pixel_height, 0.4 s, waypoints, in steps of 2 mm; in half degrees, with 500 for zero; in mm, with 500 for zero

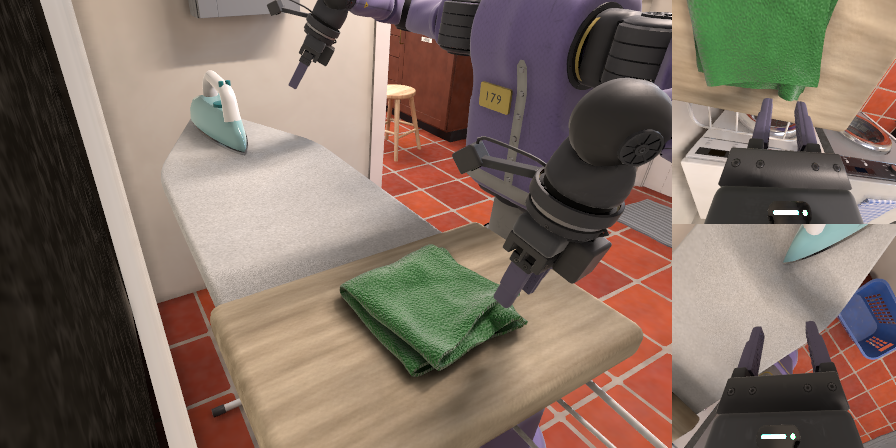R -82 220 930, -50 87 1, 3 0 100, 48. L 178 279 337, -13 98 18, 82 1 58, 26. Camera 1273, 0 52 85, 100 0 0

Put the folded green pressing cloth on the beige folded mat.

R295078526 L518269503502448503500
